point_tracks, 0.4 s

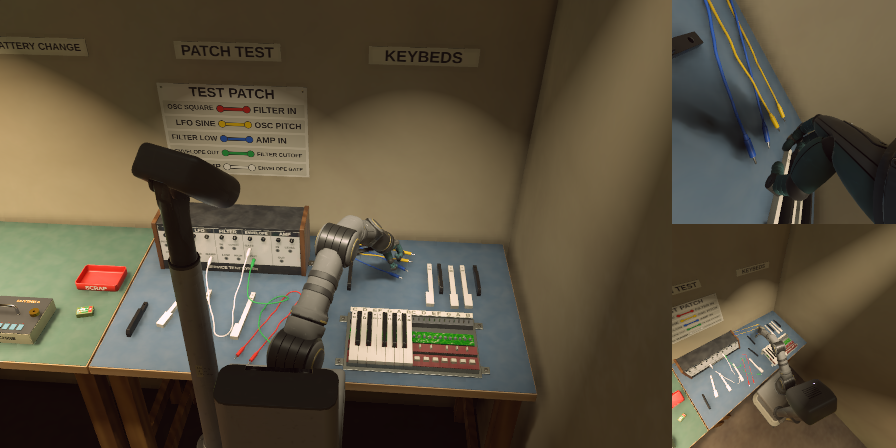R 189 124 1873, 37 83 41, 37 -54 75, 10, tips 14 23 91, 15 55 92, 5 36 62. Base. Camera 1244, 0 -81 -58
0: (384.1, 231.2, 1.823)
1: (396.3, 267.2, 1.861)
2: (399.2, 261.3, 1.884)
3: (0.014, 0.023, 0.091)
4: (0.015, 0.055, 0.092)
5: (0.005, 0.036, 0.062)
base: (0.000, 0.000, 0.000)

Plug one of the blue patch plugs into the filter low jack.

0: (382.1, 235.6, 1.842)
1: (394.4, 271.2, 1.879)
2: (397.4, 265.4, 1.902)
3: (0.015, 0.023, 0.091)
